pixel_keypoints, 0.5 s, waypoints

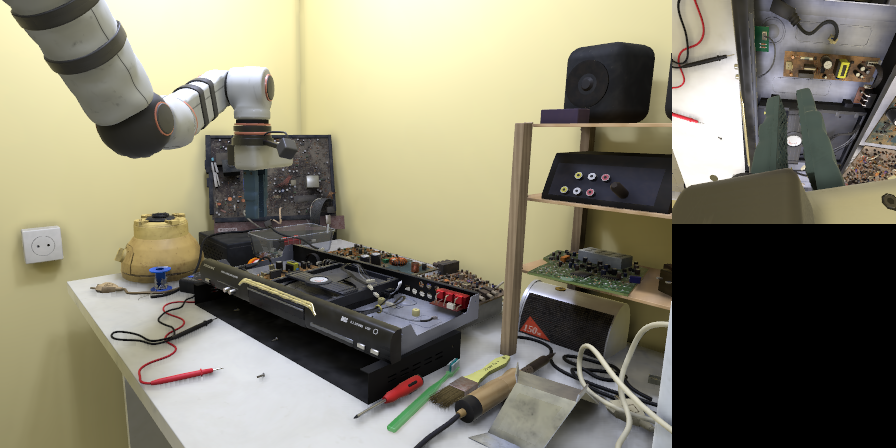R -142 -22 876, -1 98 18, 43 -16 89, 13. Camera 1070, 0 -98 -19

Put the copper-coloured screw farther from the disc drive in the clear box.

R412372512409477512419473513
